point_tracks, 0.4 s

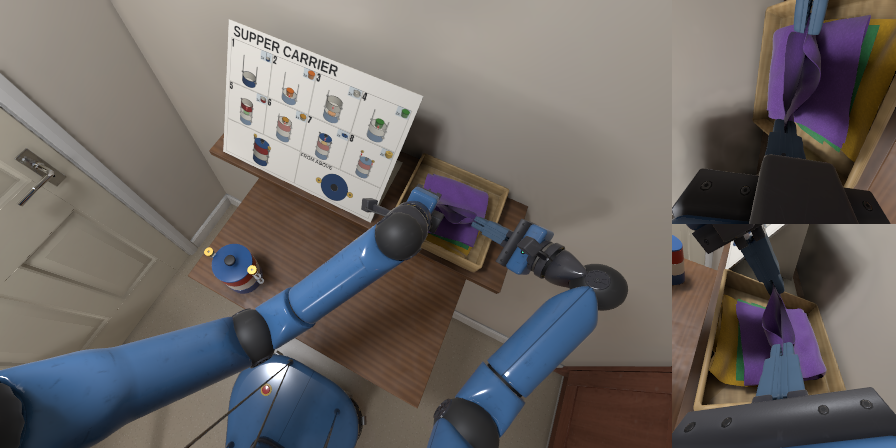R 307 0 693, -54 -46 70, 38 -88 -28, 2. L 198 -51 707, 44 -32 84, -31 83 47, 2. Base. Camera 1037, 2 -40 -92
0: (535.2, 252.8, 0.608)
1: (477.5, 227.7, 0.696)
2: (482.7, 218.5, 0.689)
10: (413.2, 215.8, 0.606)
11: (424.2, 203.7, 0.712)
12: (428.7, 194.9, 0.702)
base: (0.000, 0.000, 0.000)

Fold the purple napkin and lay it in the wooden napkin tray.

0: (533.6, 255.2, 0.609)
1: (476.2, 230.6, 0.698)
2: (481.7, 221.1, 0.692)
10: (412.2, 217.9, 0.608)
11: (423.0, 206.3, 0.715)
12: (427.7, 197.1, 0.704)
